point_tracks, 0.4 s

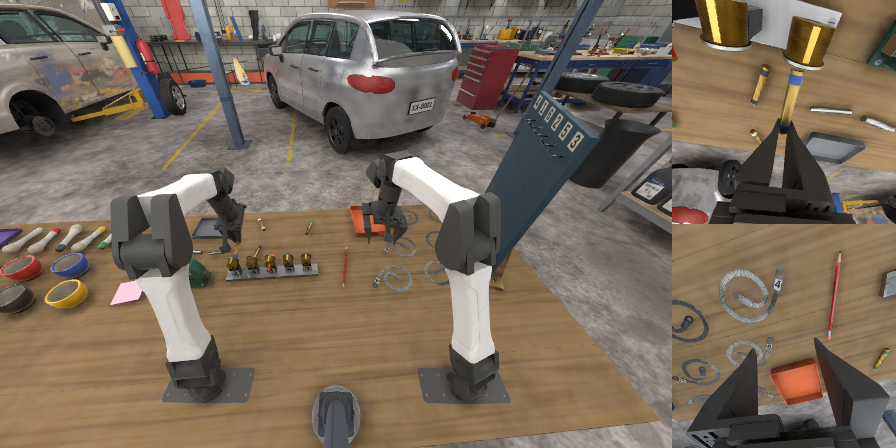R 142 54 706, -4 70 72, -100 -2 -3, 75. L -335 57 775, -2 53 85, -100 6 -6, 12. Camera 651, 0 -73 -68
0: (388.8, 212.1, 0.620)
1: (395.9, 240.7, 0.708)
2: (365.5, 240.1, 0.705)
10: (222.5, 220.8, 0.673)
11: (231.8, 240.0, 0.774)
12: (241.3, 239.4, 0.776)

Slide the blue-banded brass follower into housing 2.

10: (221.9, 221.5, 0.670)
11: (233.2, 240.7, 0.771)
12: (239.7, 240.4, 0.772)
